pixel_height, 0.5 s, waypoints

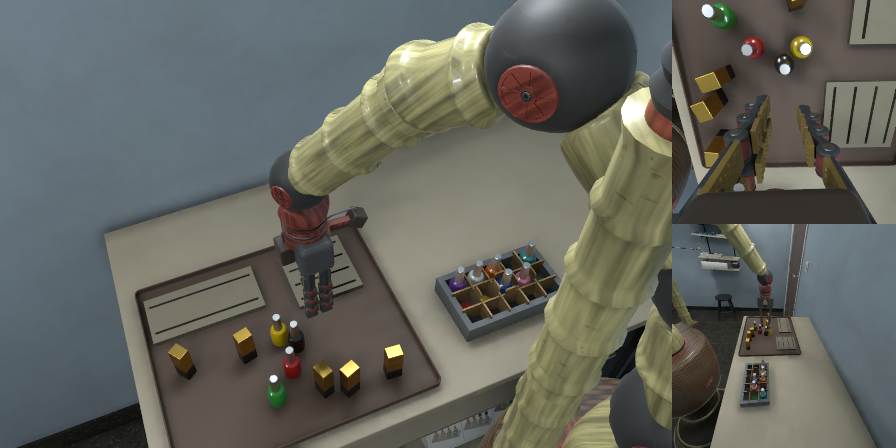R -66 865 584, 0 100 1, -40 -1 92, 28. Base. Camera 1011, -3 76 65, 100 3 0

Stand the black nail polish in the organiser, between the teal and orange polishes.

R291313113499503501500 B500500500
